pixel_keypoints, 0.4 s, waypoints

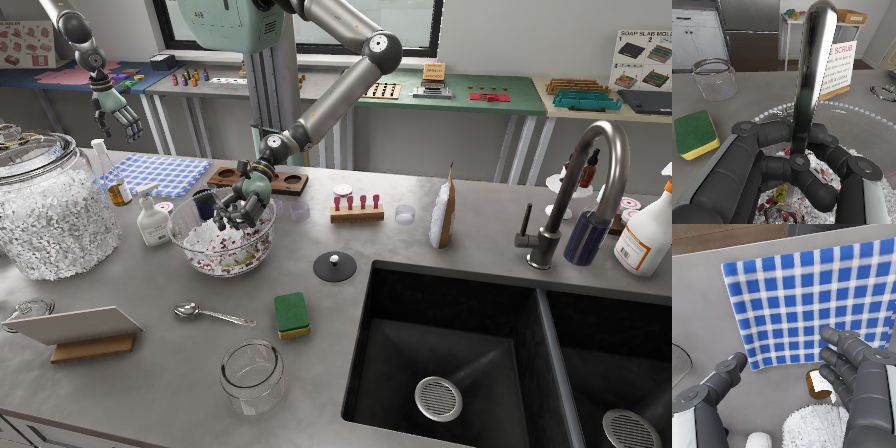R -690 -288 1276, 3 79 61, 97 14 -22, 78, tips 0 -50 145, 23 46 147, 0 46 147, -23 47 147. L -234 12 885, -35 83 -42, -92 -22 33, 0, tips 0 23 138, 23 24 114, 0 23 81, -23 26 111. Base. Camera 1597, -3 -79 -62

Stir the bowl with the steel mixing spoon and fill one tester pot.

R271310500271363501299367499t500500500i500500500m500500500r500500500 L396437516368498514375500515t500502503i500504492m500496512r500505492 B500500500
